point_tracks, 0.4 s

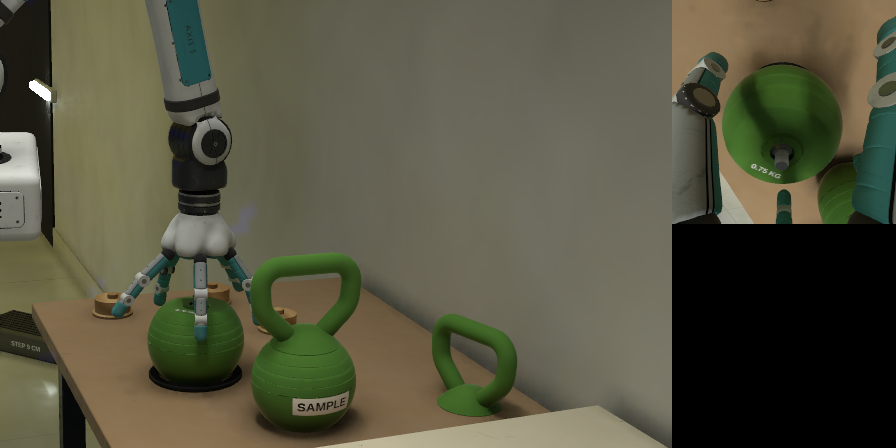R -200 127 1621, -4 97 23, 71 19 -68, 158, tips 0 -90 147, 110 -35 132, 53 72 147, -52 72 147, -111 -37 130. Base. Camera 605, 4 -97 -23
0: (197.9, 229.9, 1.594)
1: (159.4, 296.2, 1.681)
2: (237.0, 325.8, 1.561)
3: (0.000, -0.090, 0.147)
4: (0.110, -0.035, 0.132)
5: (0.053, 0.072, 0.147)
6: (-0.052, 0.072, 0.147)
7: (-0.111, -0.037, 0.130)
base: (0.000, 0.000, 0.000)

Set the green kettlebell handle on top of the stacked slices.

0: (198.4, 221.8, 1.591)
1: (159.8, 288.6, 1.679)
2: (237.5, 317.7, 1.559)
4: (0.113, -0.037, 0.129)
7: (-0.113, -0.037, 0.129)
